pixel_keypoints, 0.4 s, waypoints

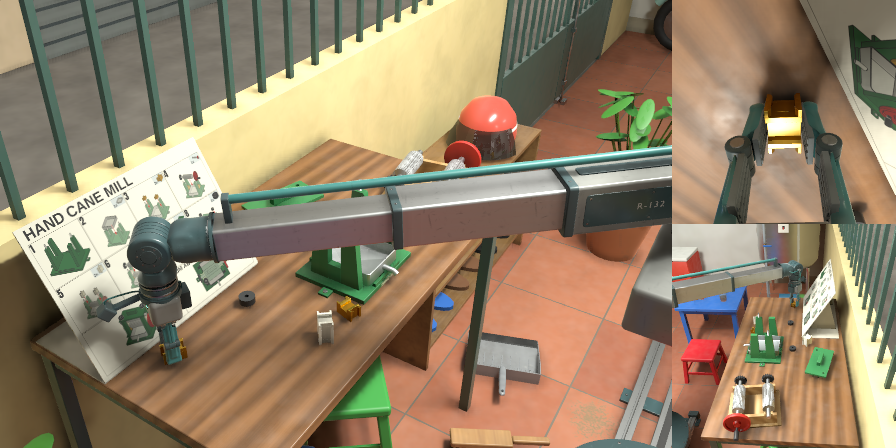R -297 224 1219, 0 84 55, -45 -49 75, 27. Camera 883, 0 -84 -55

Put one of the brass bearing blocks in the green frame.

R391509522396598523398581518
